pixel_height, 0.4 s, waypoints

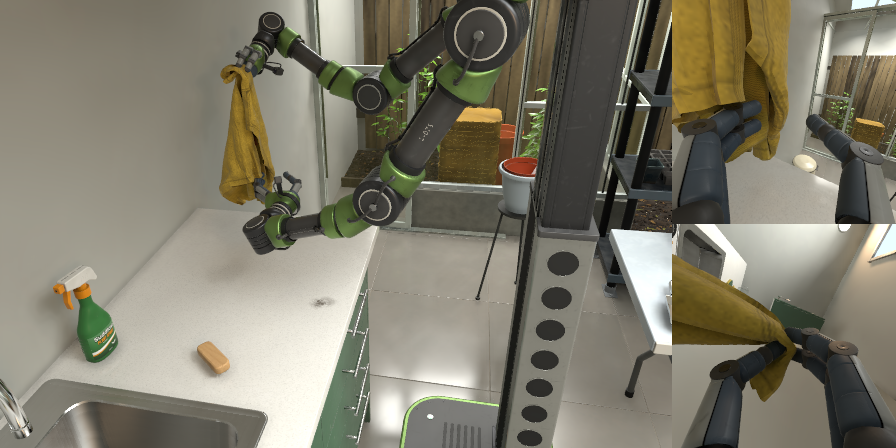R -248 334 1366, -9 -5 -99, 47 -88 1, 0, tips 0 -5 141, 12 8 144, -12 7 144. L -196 624 1348, -26 -18 95, 97 0 26, 49, tips 0 34 146, 12 -33 146, -12 -33 146. Base. Camera 994, -2 50 87, 100 5 0

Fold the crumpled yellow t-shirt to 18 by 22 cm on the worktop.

R241069660t500521487i500481490m500481490 L269177370500500500508t500504500i500496500m500496500 B500500500
